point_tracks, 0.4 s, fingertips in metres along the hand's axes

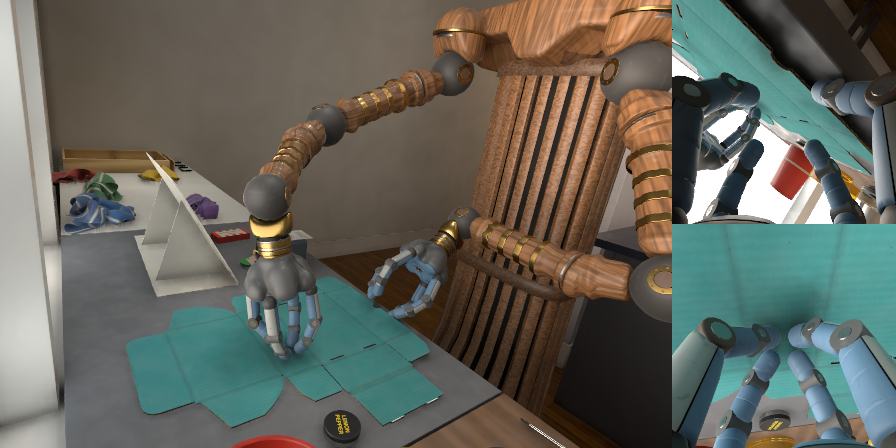R -89 228 728, 11 97 20, 98 -6 -21, 18, tips 0 -19 178, 19 0 179, 0 19 179, -19 0 179. L 117 176 878, -72 64 -28, 40 71 58, 73, tips 0 49 180, 44 0 179, 0 -44 179, -44 0 179. Base. Camera 1323, 11 -95 -29
0: (279.2, 283.6, 0.703)
1: (278.2, 343.4, 0.732)
2: (297.5, 343.4, 0.724)
3 thumb: (0.000, -0.019, 0.178)
4 index: (0.019, 0.000, 0.179)
5 middle: (0.000, 0.019, 0.179)
6 ring: (-0.019, 0.000, 0.179)
10: (420.8, 265.1, 0.911)
11: (392.6, 311.9, 0.905)
12: (379.2, 287.7, 0.851)
13 thumb: (0.000, 0.049, 0.180)
14 index: (0.044, 0.000, 0.179)
15 middle: (0.000, -0.044, 0.179)
16 ring: (-0.044, 0.000, 0.179)
base: (0.000, 0.000, 0.000)

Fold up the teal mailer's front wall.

0: (279.2, 287.7, 0.707)
1: (274.8, 347.1, 0.737)
2: (301.8, 347.0, 0.725)
3 thumb: (0.000, -0.034, 0.184)
4 index: (0.020, 0.000, 0.179)
5 middle: (0.000, 0.020, 0.179)
6 ring: (-0.020, 0.000, 0.179)
10: (424.7, 263.8, 0.918)
11: (392.3, 306.6, 0.897)
12: (384.1, 278.9, 0.850)
13 thumb: (0.000, 0.043, 0.179)
14 index: (0.045, 0.000, 0.179)
15 middle: (0.000, -0.045, 0.179)
16 ring: (-0.045, 0.000, 0.179)
